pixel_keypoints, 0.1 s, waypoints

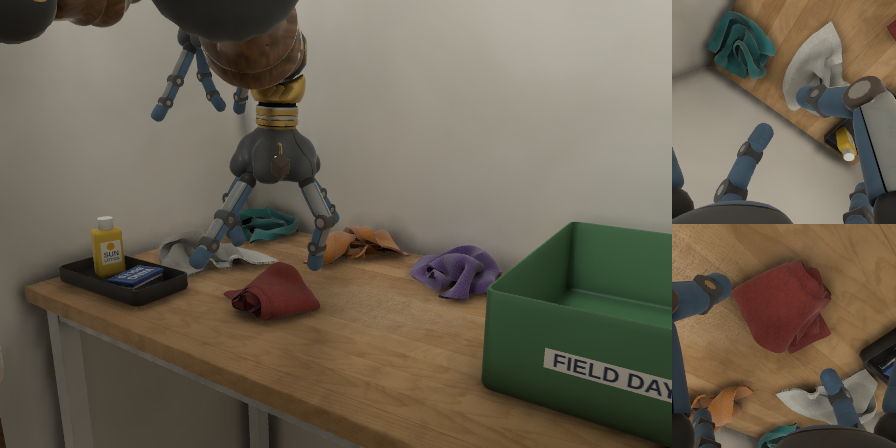R -93 34 848, -5 96 28, -80 -20 56, 132, tips 0 -76 179, 146 0 158, 0 76 179, -146 0 157. L -201 -227 1057, 11 90 42, 69 23 -68, 41, tips 0 30 179, 146 0 158, 0 -30 179, -144 0 160. Base. Camera 339, 0 -97 -25

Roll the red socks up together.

R437417503474553497401518506t500500500i499500501m500501500r500500501 L380220500401321502385317498t500500500i500500500m500499500r497500497 B500500500
